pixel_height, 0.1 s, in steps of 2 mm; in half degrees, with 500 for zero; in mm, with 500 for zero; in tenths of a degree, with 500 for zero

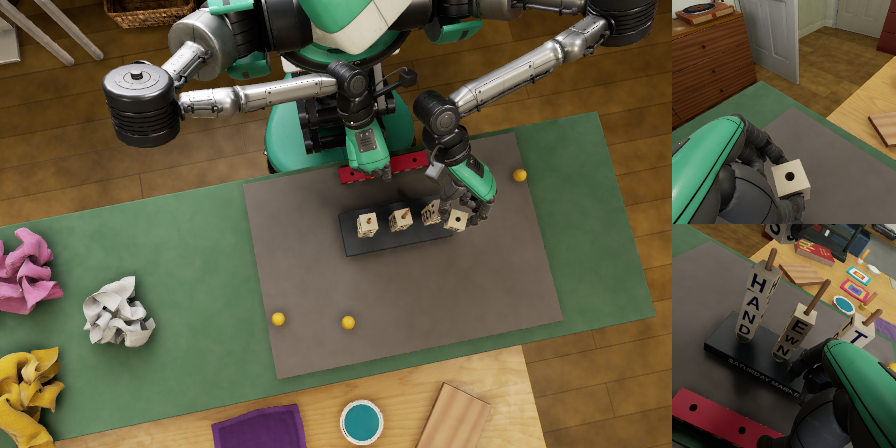R 97 941 263, 22 98 4, 20 0 -98, 38, tips 15 10 124, 15 83 126, 7 43 74, -10 40 66, -22 39 60. L 221 836 127, -14 86 -50, -96 -1 27, 15, tips 15 -25 124, 16 -67 125, 7 -45 63, -10 -42 56, -22 -41 51. Base. Camera 1865, 0 99 14, 100 0 0

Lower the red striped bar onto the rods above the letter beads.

R382160442499500504501t500500500i500500500m500500500r500500500l500500500 L444206522501481500485t501488497i501512497m500500500r500500500l501501501 B500500500
